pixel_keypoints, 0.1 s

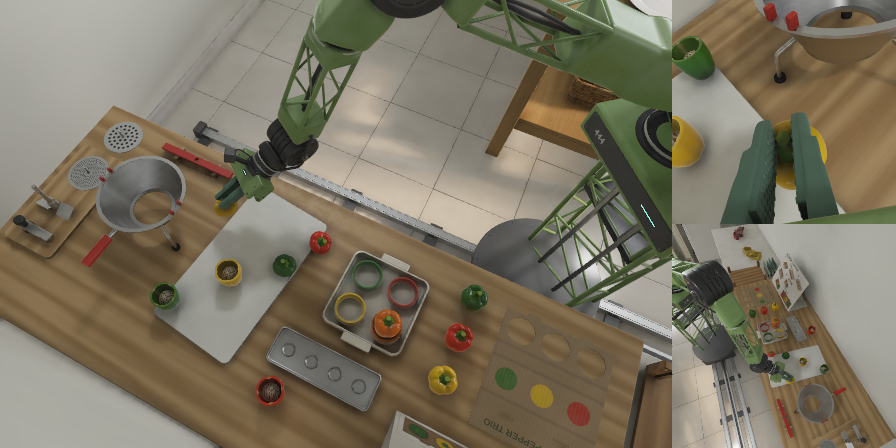R -276 -47 1080, -75 57 33, -44 -81 39, 14. Base. Camera 1055, 1 -44 -90

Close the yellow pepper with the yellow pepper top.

R417446466384502466379488463 B500500500
